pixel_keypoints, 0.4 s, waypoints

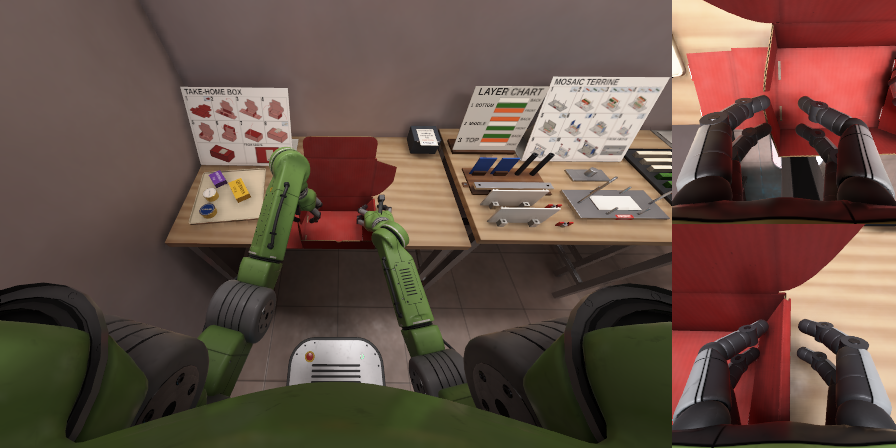R 133 -44 816, -2 -33 94, 100 -3 2, 32, tips 19 -24 147, 18 24 147, -18 23 146, -18 -39 148. L -102 -30 735, 1 38 92, 100 5 -3, 30, tips 18 23 147, 18 -23 146, -18 -23 146, -18 23 147. Base. Head 0 57. Camera 714, 0 -54 -84

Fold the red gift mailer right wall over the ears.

R539499499526481500543481497t500500500i500500500m500502500r500503499 L462458499474485499462484499t500499499i500500500m500500500r500501499 B500500500
